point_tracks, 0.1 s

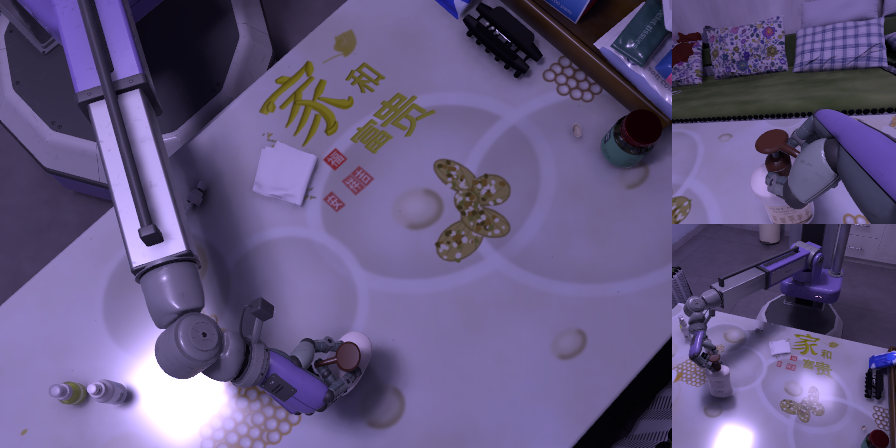R 13 189 1064, 60 -20 77, 55 80 -22, 9, tips 17 26 122, 16 67 123, 6 33 80, -8 30 72, -16 31 63. Camera 1249, 0 -26 -96
0: (287.4, 393.3, 0.971)
1: (338.4, 352.2, 1.067)
2: (349.9, 369.7, 1.061)
3: (0.017, 0.026, 0.122)
4: (0.016, 0.067, 0.123)
5: (0.006, 0.033, 0.080)
6: (-0.008, 0.030, 0.072)
7: (-0.016, 0.031, 0.063)

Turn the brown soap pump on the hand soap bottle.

0: (282.6, 381.6, 0.981)
1: (341.0, 353.5, 1.074)
2: (346.8, 367.0, 1.069)
3: (0.019, 0.058, 0.108)
4: (0.021, 0.032, 0.110)
5: (0.007, 0.032, 0.076)
6: (-0.008, 0.029, 0.068)
7: (-0.016, 0.030, 0.059)
